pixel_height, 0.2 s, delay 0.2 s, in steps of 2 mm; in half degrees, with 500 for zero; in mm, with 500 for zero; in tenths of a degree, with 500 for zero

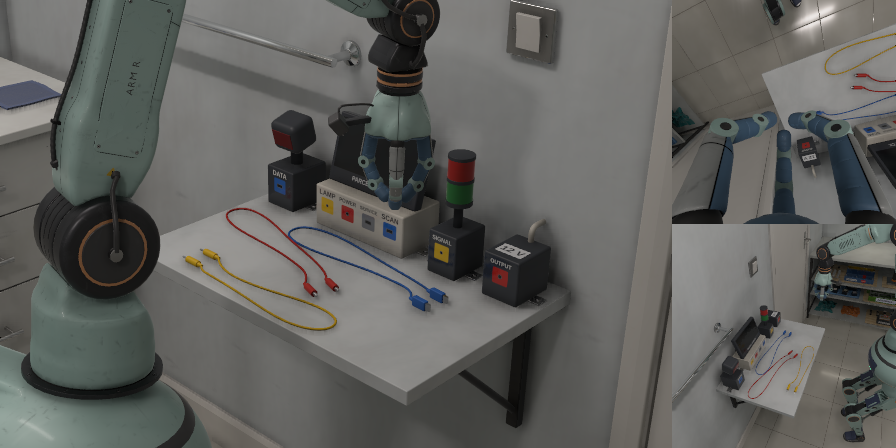R 88 616 1391, 0 100 -1, 5 1 100, 15, tips 0 -18 146, 13 7 145, -13 7 145. Base. Camera 1666, 0 43 90, 100 -1 0

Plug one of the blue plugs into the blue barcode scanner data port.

R396201516501525500503t500500500i503501501m497501501 B500500500
